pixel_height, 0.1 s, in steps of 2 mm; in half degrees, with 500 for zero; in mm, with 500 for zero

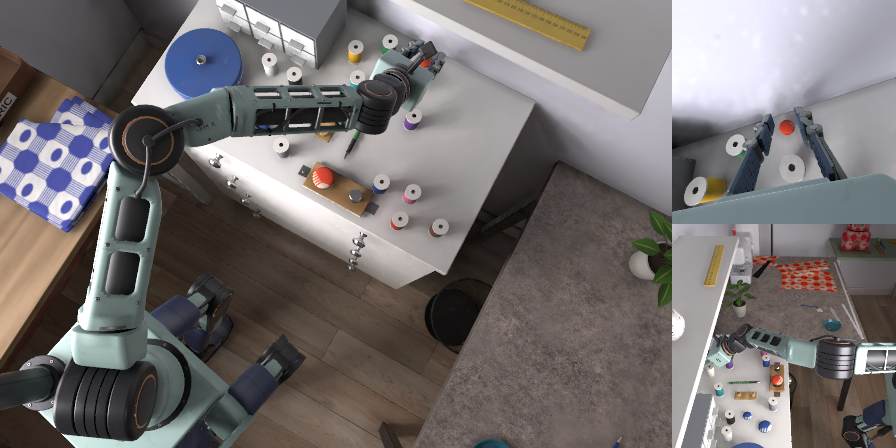R 181 941 520, 44 61 66, 83 0 -55, 38. Camera 1851, 0 98 18, 100 0 0

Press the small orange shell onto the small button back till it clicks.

R425057448
